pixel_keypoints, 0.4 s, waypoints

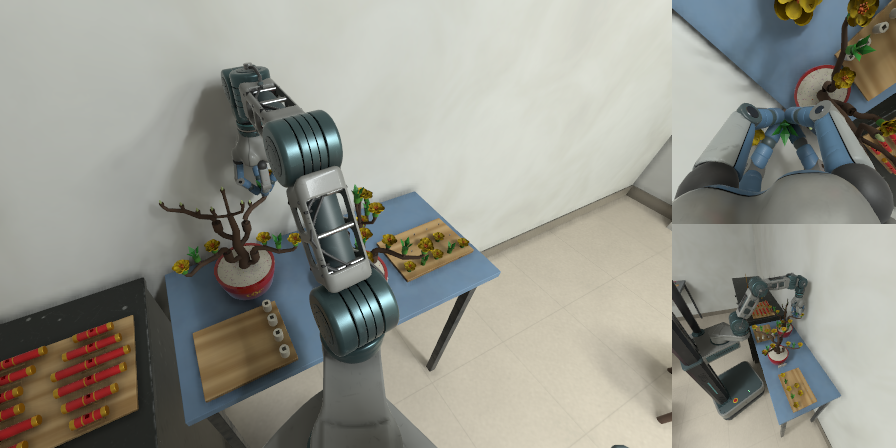R -190 -95 845, 0 72 69, -90 30 -31, 9, tips 0 -11 158, 14 0 157, 0 16 157, -14 0 157. Base. Head -45 44. Camera 790, 0 -72 -69

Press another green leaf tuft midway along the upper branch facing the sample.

R419385503431444501423447504t500499500i501500500m500501500r499500500 B500500500
